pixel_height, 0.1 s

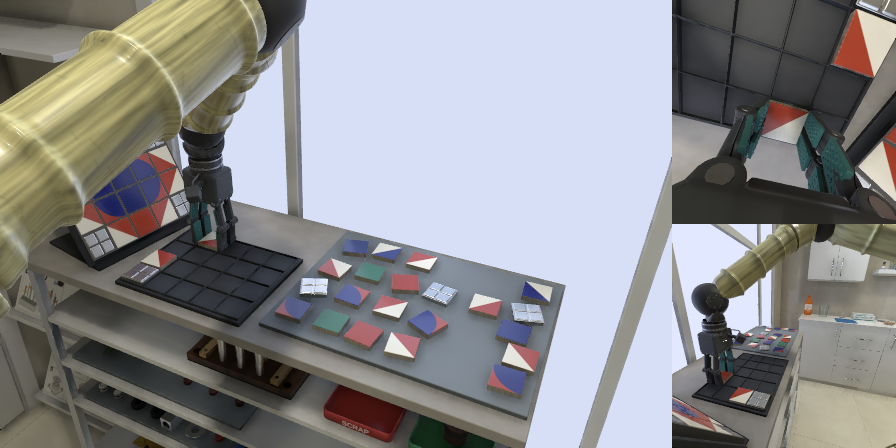R -242 600 1005, 0 100 0, -89 0 45, 48. Camera 630, 0 50 87, 100 -1 0

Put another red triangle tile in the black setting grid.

R213233030500500500510
